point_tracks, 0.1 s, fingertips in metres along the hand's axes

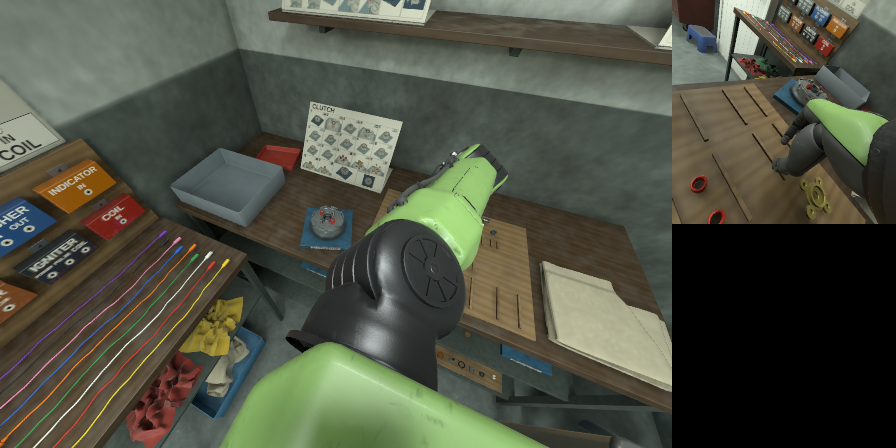R 253 -8 821, -4 67 74, -100 3 -8, 15, tips 15 26 125, 15 67 126, 7 44 74, -10 40 66. Base. Head -66 52. Camera 719, 0 -61 -79
0: (413.9, 195.7, 0.732)
1: (408.7, 220.6, 0.822)
2: (399.5, 220.9, 0.819)
3 thumb: (0.015, 0.026, 0.125)
4 index: (0.015, 0.067, 0.126)
5 middle: (0.007, 0.044, 0.074)
6 ring: (-0.010, 0.040, 0.066)
base: (0.000, 0.000, 0.000)
head: (-1.153, 0.909)

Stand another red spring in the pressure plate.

0: (428.9, 199.9, 0.728)
1: (422.3, 224.3, 0.818)
2: (412.8, 223.7, 0.818)
4 index: (0.015, 0.067, 0.125)
